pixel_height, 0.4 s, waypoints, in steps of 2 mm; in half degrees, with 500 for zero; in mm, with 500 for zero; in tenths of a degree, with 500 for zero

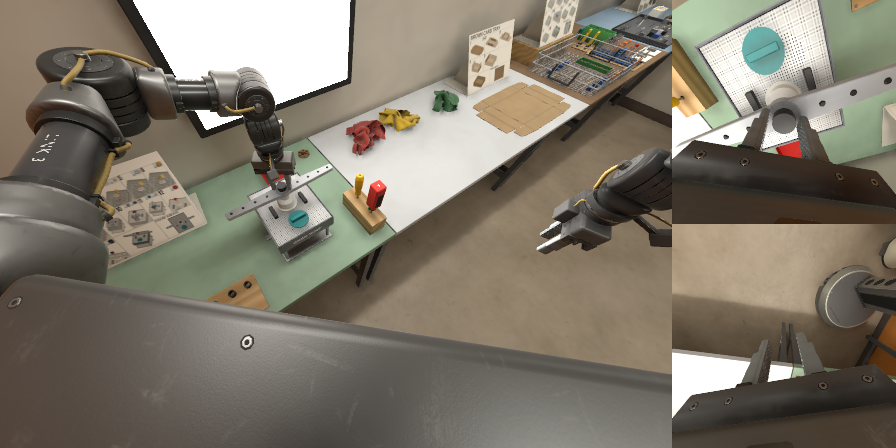R 488 465 234, 0 100 0, -56 0 -83, 35. L -174 546 472, 0 100 0, -100 0 1, 39. Base. Camera 1601, 0 86 52, 100 0 0

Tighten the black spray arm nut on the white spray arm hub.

R546240568500500500500 L280185527500500500461 B500500500
